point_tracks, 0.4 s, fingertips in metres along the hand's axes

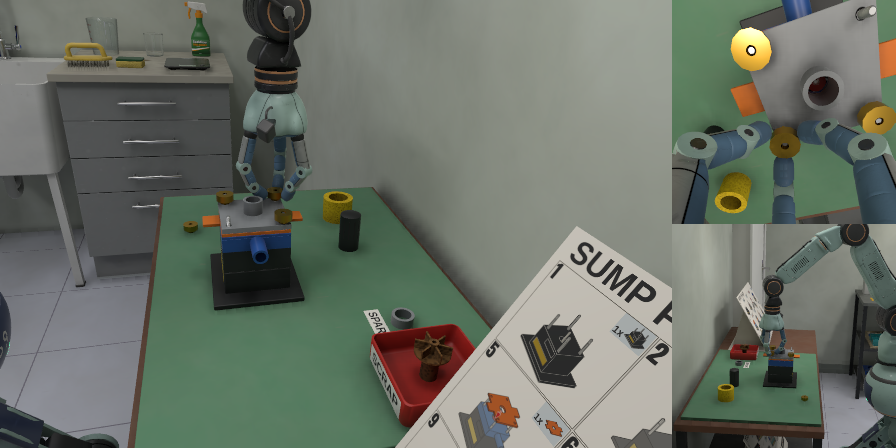R -92 -55 744, -6 89 45, -85 -28 45, 26, tips 0 -20 147, 18 11 147, -18 10 146. Base. Camera 435, 6 -89 -45
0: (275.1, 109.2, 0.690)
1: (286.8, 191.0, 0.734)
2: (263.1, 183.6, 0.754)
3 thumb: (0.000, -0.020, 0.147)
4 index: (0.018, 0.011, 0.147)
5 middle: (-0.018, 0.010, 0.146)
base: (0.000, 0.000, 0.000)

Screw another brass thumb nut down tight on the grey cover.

0: (275.3, 110.9, 0.691)
1: (283.3, 189.7, 0.744)
2: (266.3, 187.7, 0.746)
3 thumb: (0.000, -0.015, 0.145)
4 index: (0.011, 0.006, 0.144)
5 middle: (-0.011, 0.007, 0.144)
